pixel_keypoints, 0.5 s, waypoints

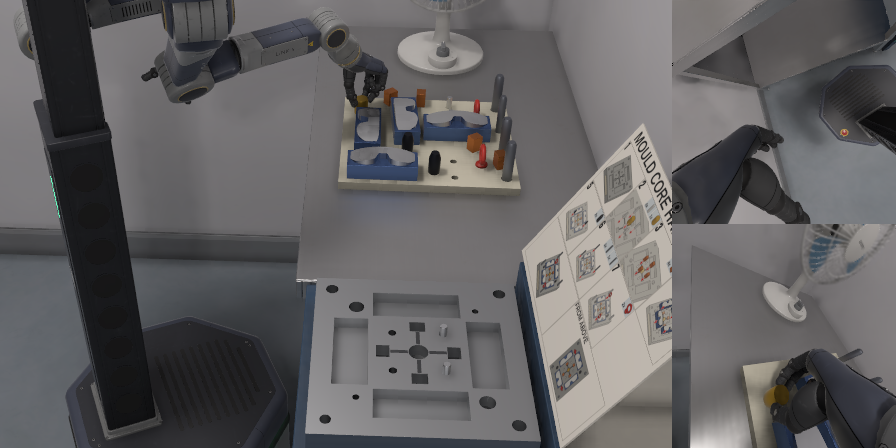R 55 -274 2021, -1 78 62, 73 -42 54, 23, tips 15 27 124, 23 66 125, 6 65 125, -10 40 64, -21 40 57. L -367 -299 2033, -68 65 34, -64 -30 -70, 96, tips 15 12 123, 21 -106 124, 4 -106 125, -13 -107 122, -28 -104 102. Base. Camera 1087, 1 -79 -62

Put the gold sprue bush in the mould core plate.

R530209480523288483532282478t501515496i499491498m500493498r500500495l500500496 L367237500312279500352311500 B500500500
